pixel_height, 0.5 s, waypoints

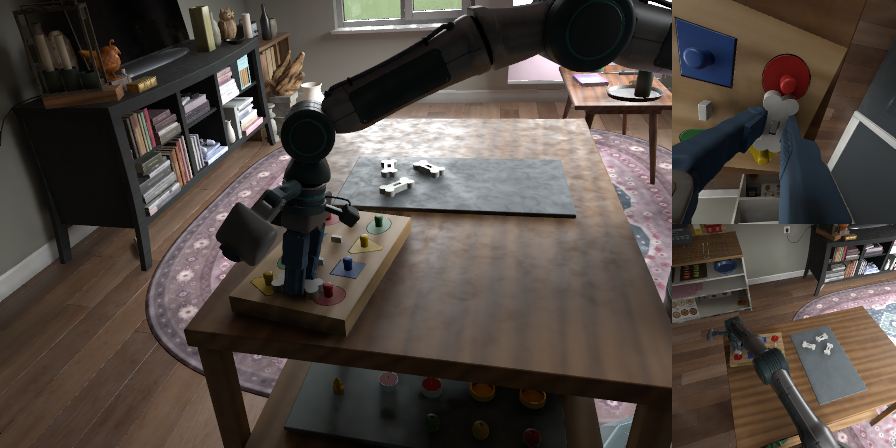R -103 477 697, -18 98 -7, -39 -14 -91, 22. Base. Camera 529, -4 47 88, 100 8 0

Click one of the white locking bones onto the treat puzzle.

R295283051500500500510 B500500500
